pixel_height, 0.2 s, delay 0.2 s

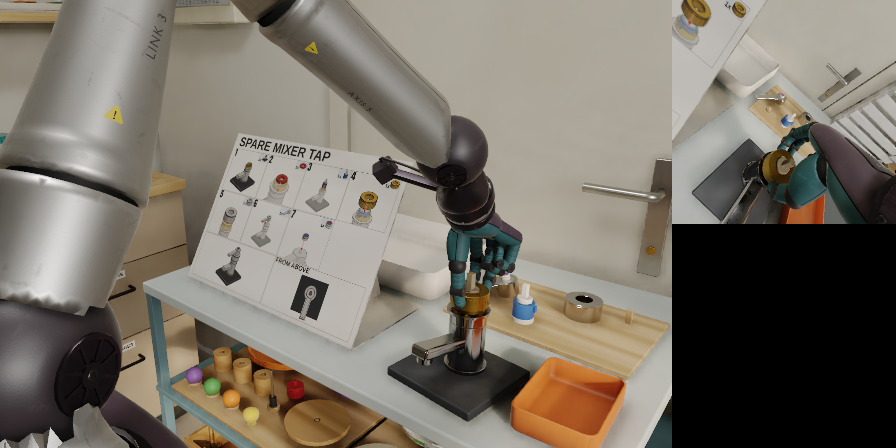R 176 335 693, -1 100 -2, 61 2 79, 43, tips 16 18 124, 25 76 126, 6 76 125, -10 42 56, -22 41 51. Base. Camera 462, 0 32 95, 100 1 0

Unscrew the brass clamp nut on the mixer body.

R470289129503384501485t499516497i498490498m500491498r500500500l500500500 B500500500
